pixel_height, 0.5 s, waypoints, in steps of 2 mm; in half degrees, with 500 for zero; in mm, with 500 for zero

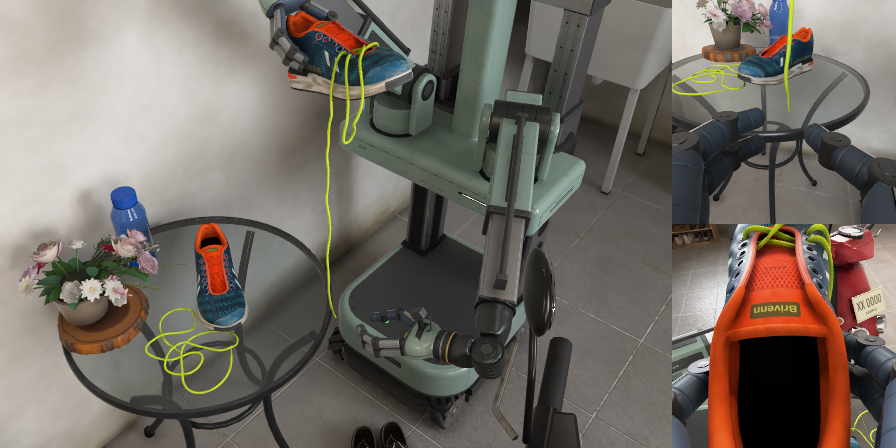R -25 474 1017, 55 59 -60, -74 1 -67, 73, tips 0 -48 146, 12 43 147, -12 42 146. L 75 984 863, -85 21 49, 50 0 87, 29, tips 0 24 145, 12 -22 146, -12 -22 146. Camera 1758, 0 64 77, 100 -1 0

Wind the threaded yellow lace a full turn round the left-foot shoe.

R318050642500500500485t500526496i500477497m500478497 L352316388500500500482t500491498i500506499m500506499
